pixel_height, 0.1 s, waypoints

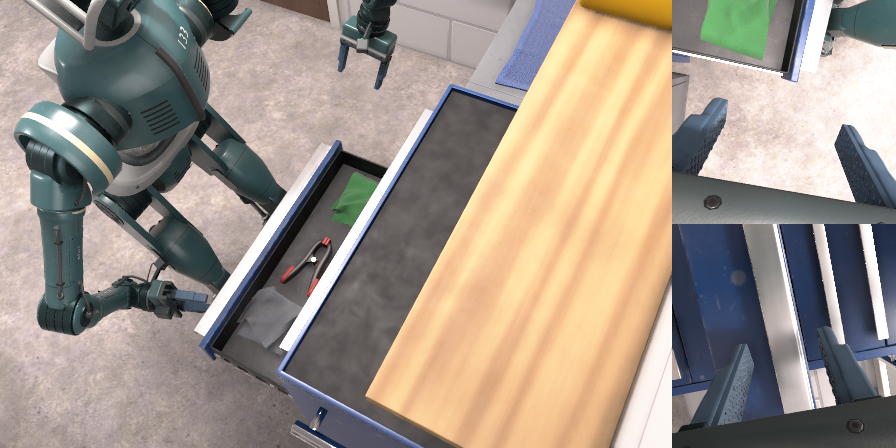R -464 1354 595, 98 -1 -17, -1 -100 1, 51. L -73 1091 1023, -27 95 -15, -85 -17 50, 84. Base. Camera 1417, -10 86 50, 99 12 0

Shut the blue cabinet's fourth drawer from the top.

R216305062501500501497 L359073326 B500500500
